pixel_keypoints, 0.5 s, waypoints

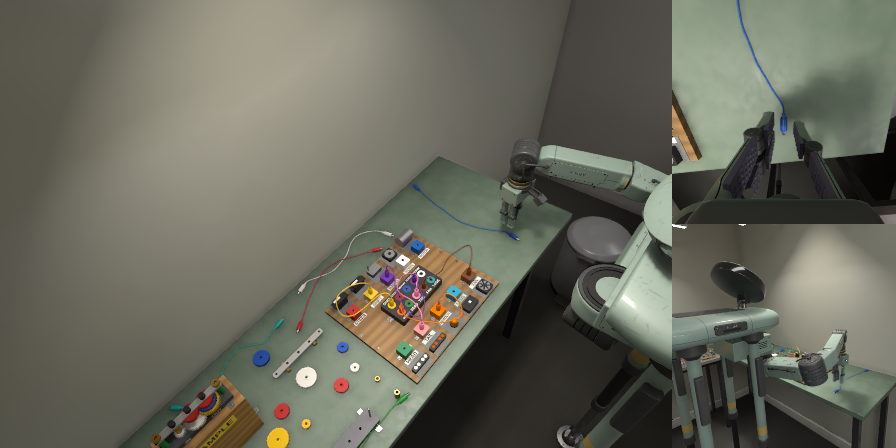R 532 -20 1352, 14 66 73, 77 -54 34, 24. Base. Camera 1129, -14 -67 -73

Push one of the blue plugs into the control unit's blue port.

R679469528669514527676504524 B500500500
